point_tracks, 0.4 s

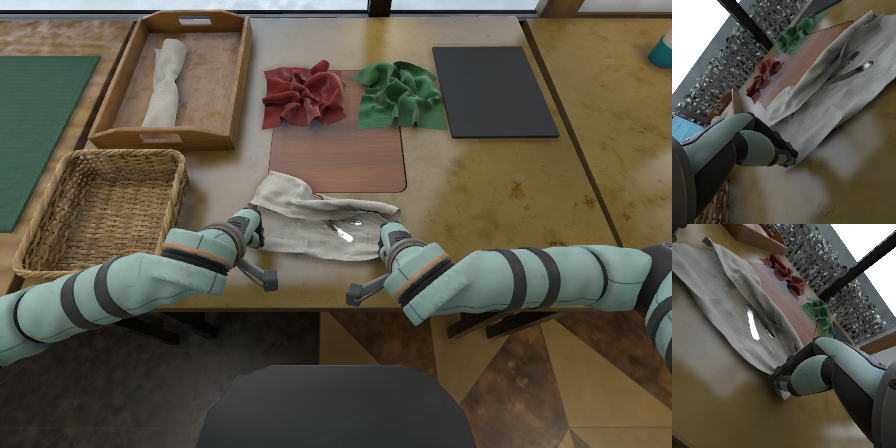R 85 55 561, 0 44 90, -1 -90 44, 0, tips 12 39 104, 20 38 104, 3 42 106. L -137 33 571, 0 43 90, -8 90 -43, 0, tips 11 -38 105, 18 -41 105, 2 -40 105. Base. Head 0 52. Camera 542, 0 -46 -89
0: (397.1, 224.8, 0.453)
1: (385.6, 260.8, 0.556)
2: (384.7, 249.8, 0.565)
3: (0.012, 0.039, 0.104)
4: (0.020, 0.038, 0.104)
5: (0.003, 0.042, 0.106)
10: (237.5, 210.2, 0.463)
11: (255.0, 247.6, 0.567)
12: (257.2, 237.0, 0.575)
13: (0.011, -0.038, 0.105)
14: (0.018, -0.041, 0.105)
15: (0.002, -0.040, 0.105)
base: (0.000, 0.000, 0.000)
head: (0.000, 0.899)

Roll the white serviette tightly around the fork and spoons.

0: (398.1, 217.0, 0.444)
1: (386.5, 256.8, 0.546)
2: (385.5, 245.5, 0.555)
3: (0.014, 0.050, 0.099)
4: (0.017, 0.031, 0.101)
5: (0.004, 0.035, 0.102)
10: (236.5, 200.7, 0.456)
11: (253.5, 242.7, 0.558)
12: (255.8, 232.1, 0.567)
13: (0.012, -0.037, 0.105)
15: (0.003, -0.041, 0.105)
